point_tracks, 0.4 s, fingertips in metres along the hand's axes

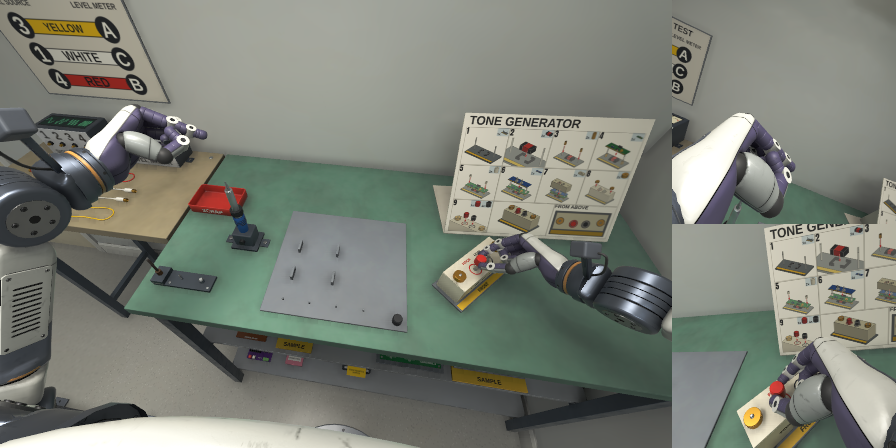R 310 74 584, -67 28 68, 32 -72 61, 6, tips 15 32 124, 16 62 126, 7 44 66, -10 42 59, -22 41 53. L -211 -137 433, 83 -11 54, 35 86 -36, 0, tips 21 -43 81, 18 -44 123, 7 -44 74, -10 -40 66, -22 -39 60. Base. Camera 1447, 0 -65 -76
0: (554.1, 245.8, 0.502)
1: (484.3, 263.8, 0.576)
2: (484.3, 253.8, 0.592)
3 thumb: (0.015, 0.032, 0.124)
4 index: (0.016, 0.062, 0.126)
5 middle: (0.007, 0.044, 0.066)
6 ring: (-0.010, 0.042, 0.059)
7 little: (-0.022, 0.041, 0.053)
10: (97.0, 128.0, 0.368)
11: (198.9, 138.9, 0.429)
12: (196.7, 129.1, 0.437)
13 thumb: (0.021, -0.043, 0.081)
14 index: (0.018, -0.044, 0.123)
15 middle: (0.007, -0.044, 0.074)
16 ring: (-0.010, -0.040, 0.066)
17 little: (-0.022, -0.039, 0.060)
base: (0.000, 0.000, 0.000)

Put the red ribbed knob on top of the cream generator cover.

0: (552.4, 250.3, 0.509)
1: (483.5, 265.8, 0.585)
2: (483.5, 258.1, 0.597)
3 thumb: (0.015, 0.038, 0.123)
4 index: (0.016, 0.057, 0.124)
5 middle: (0.006, 0.044, 0.066)
6 ring: (-0.011, 0.042, 0.058)
7 little: (-0.021, 0.041, 0.053)
10: (96.9, 128.0, 0.367)
11: (198.9, 138.9, 0.429)
12: (196.7, 129.1, 0.436)
13 thumb: (0.021, -0.044, 0.080)
14 index: (0.018, -0.046, 0.123)
16 ring: (-0.010, -0.041, 0.067)
